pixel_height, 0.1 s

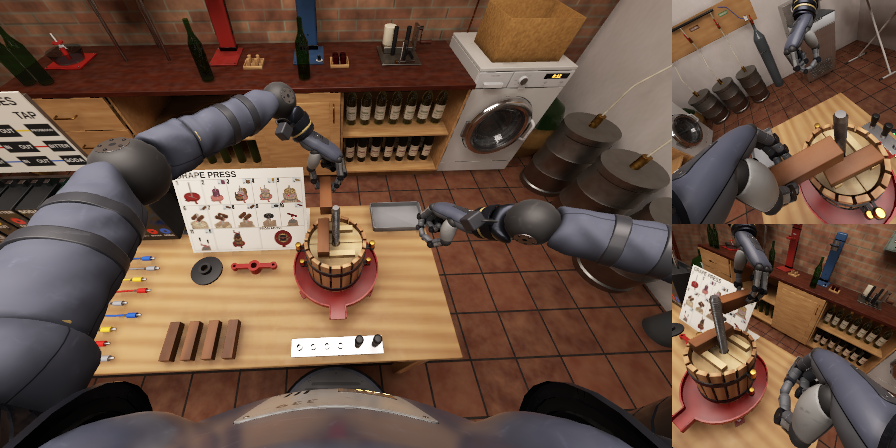R 198 507 315, -38 92 -10, -26 0 97, 0, tips 17 39 105, 19 51 107, 6 44 68, -10 41 61, -21 40 55. L -26 487 465, -5 97 -25, -100 -6 -3, 25, tips 15 -26 124, 24 -66 125, 6 -66 125, -11 -43 56, -22 -42 51. Base. Head 0 55. Camera 831, 0 82 57, 100 0 0

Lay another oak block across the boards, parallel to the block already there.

R420237323500500500501t500501500i500498500m500500500r500500500l500500500 L341187331500500500485t501484496i499507498m499508497r500500500l501500500 B500500500
